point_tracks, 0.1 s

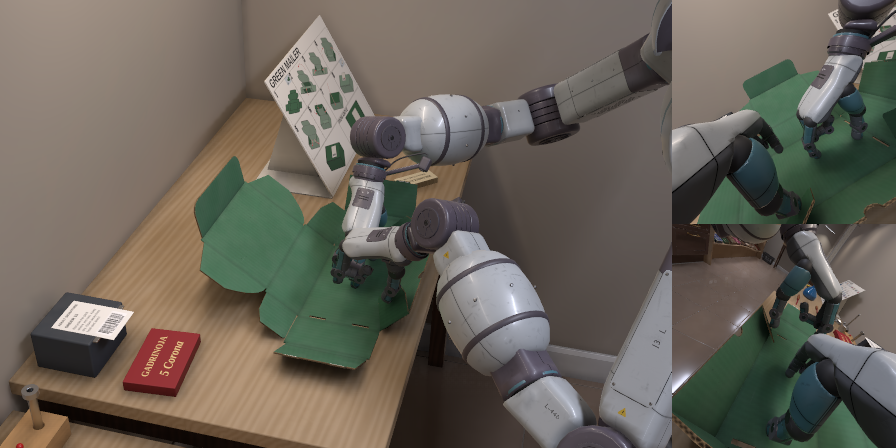R 55 82 1722, -1 84 55, -36 51 -78, 50, tips 21 9 153, 20 105 154, 9 54 90. L 49 109 1596, -11 72 69, 92 33 -19, 48, tips 21 -11 154, 22 -106 155, 8 -54 93. Base. Camera 1028, 1 -84 -54
0: (365.4, 213.2, 1.656)
1: (369.4, 255.6, 1.749)
2: (357.3, 275.1, 1.694)
3: (0.021, 0.009, 0.153)
4: (0.020, 0.105, 0.154)
5: (0.009, 0.054, 0.090)
10: (371.5, 236.7, 1.513)
11: (379.8, 290.2, 1.589)
12: (344.5, 277.1, 1.603)
13: (0.021, -0.011, 0.154)
14: (0.022, -0.106, 0.155)
15: (0.008, -0.054, 0.093)
base: (0.000, 0.000, 0.000)

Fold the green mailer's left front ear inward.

0: (365.6, 220.9, 1.666)
1: (369.9, 262.8, 1.759)
2: (358.5, 281.9, 1.706)
3: (0.021, 0.011, 0.153)
4: (0.021, 0.105, 0.155)
5: (0.009, 0.054, 0.091)
10: (371.5, 234.1, 1.513)
11: (380.0, 287.6, 1.589)
12: (344.4, 274.5, 1.602)
13: (0.023, -0.011, 0.154)
15: (0.008, -0.054, 0.094)
